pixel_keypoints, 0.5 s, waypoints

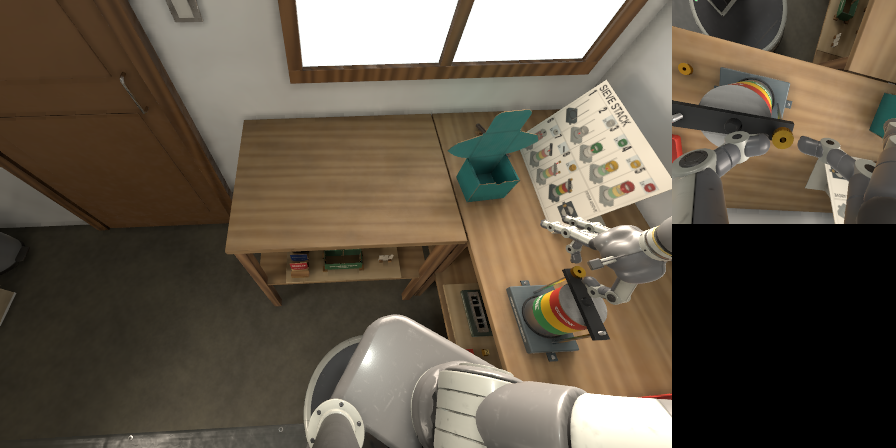R 574 110 694, -2 40 92, -22 -90 39, 33, tips 0 -29 158, 30 124 157, 0 27 160, -30 125 157. Base. Camera 873, 0 -48 -88

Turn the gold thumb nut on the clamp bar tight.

R789541505751575511729563488t500499500i500500500m500501500r500500500 B500500500
